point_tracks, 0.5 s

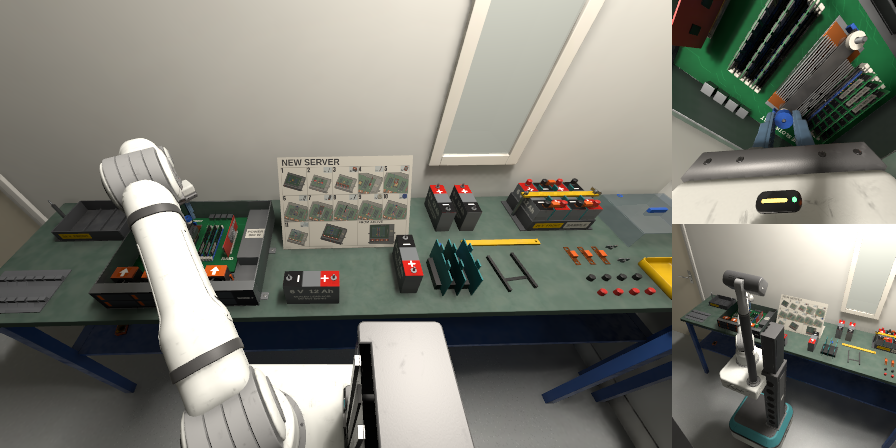R -502 -21 940, -1 70 72, -68 52 -52, 24. Base. Head -90 46. Camera 737, 0 -70 -72
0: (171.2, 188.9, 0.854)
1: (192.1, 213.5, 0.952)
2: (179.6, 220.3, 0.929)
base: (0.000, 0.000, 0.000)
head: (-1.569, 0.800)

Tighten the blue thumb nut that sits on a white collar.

0: (171.3, 188.7, 0.854)
1: (194.5, 212.3, 0.955)
2: (177.5, 221.2, 0.925)
